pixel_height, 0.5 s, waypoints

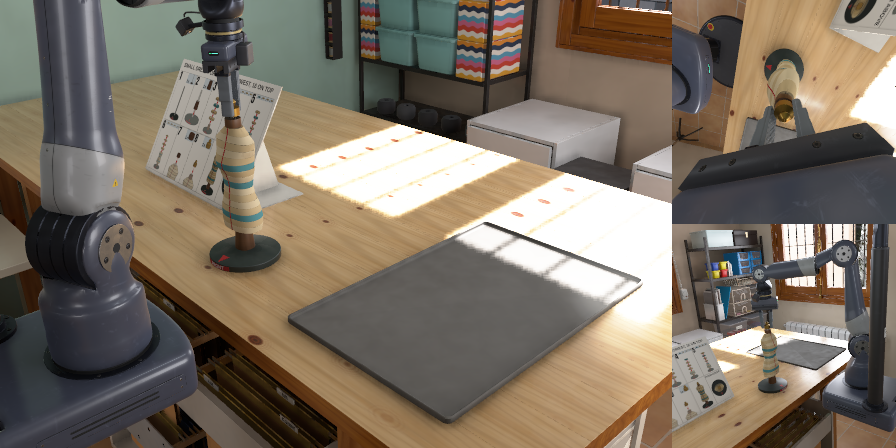R -198 346 1232, 0 100 0, 20 0 98, 26. Base. Camera 647, -1 43 90, 100 3 0

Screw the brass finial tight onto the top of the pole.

R231107300500633500493 B500500500
